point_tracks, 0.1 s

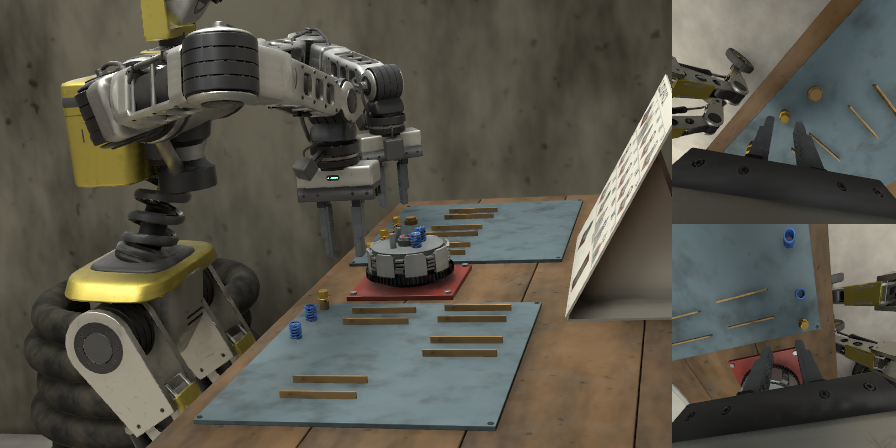R 14 34 1589, 11 97 22, -95 3 30, 32. L 103 -46 2016, 10 97 22, 97 -15 20, 28. Base. Camera 471, -10 -97 -22
0: (335.9, 163.9, 1.562)
1: (362.3, 246.3, 1.581)
2: (327.4, 247.3, 1.597)
10: (386.3, 131.7, 1.989)
11: (405.1, 195.7, 2.020)
12: (379.7, 199.5, 2.011)
base: (0.000, 0.000, 0.000)

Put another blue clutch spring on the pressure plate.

0: (310.7, 178.4, 1.538)
1: (337.4, 262.1, 1.557)
2: (302.2, 262.9, 1.573)
